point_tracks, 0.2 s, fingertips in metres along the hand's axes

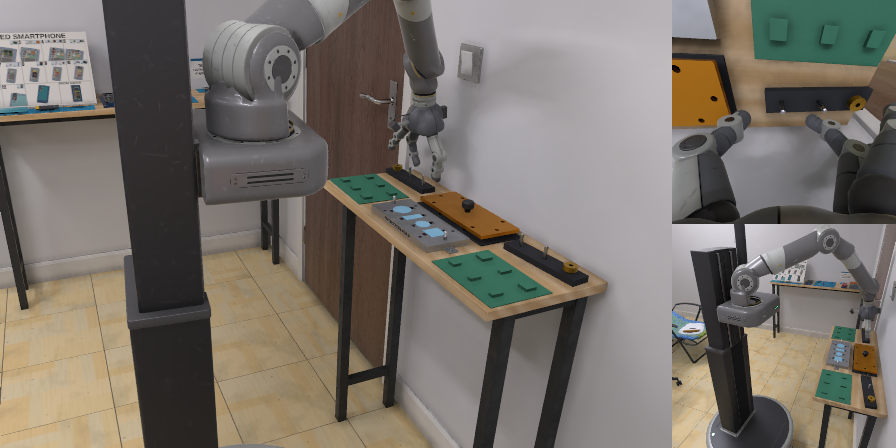R 237 -159 1627, 8 84 54, -41 -47 78, 75, tips 0 -58 176, 30 124 157, 0 41 178, -30 124 157. Base. Camera 1427, 3 -91 -40
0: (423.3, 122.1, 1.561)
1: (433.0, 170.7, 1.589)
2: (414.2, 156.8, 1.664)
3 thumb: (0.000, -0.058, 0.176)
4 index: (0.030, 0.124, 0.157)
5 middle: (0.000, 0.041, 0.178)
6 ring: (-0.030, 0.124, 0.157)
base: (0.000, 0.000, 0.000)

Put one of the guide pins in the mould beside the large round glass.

0: (423.3, 122.1, 1.563)
1: (431.1, 169.2, 1.599)
2: (416.1, 158.0, 1.658)
3 thumb: (0.000, -0.048, 0.176)
5 middle: (0.000, 0.029, 0.178)
